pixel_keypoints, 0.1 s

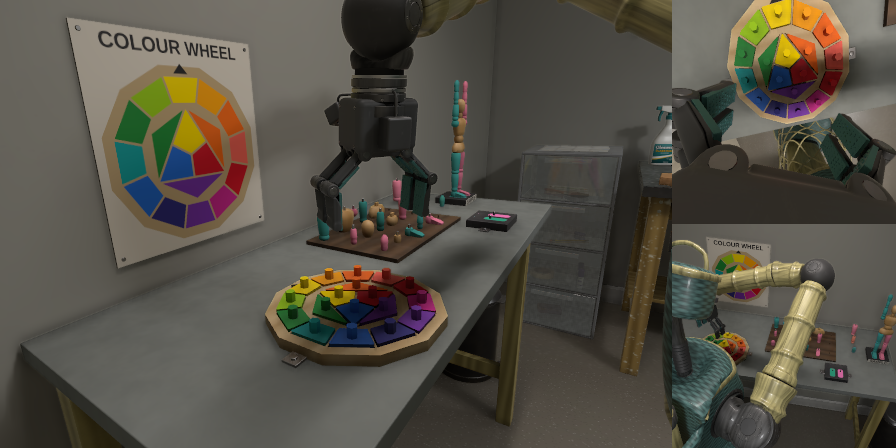R 49 -8 509, 0 94 35, 91 -15 40, 112. Base. Camera 297, -4 -96 -27

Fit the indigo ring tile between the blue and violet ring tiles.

done
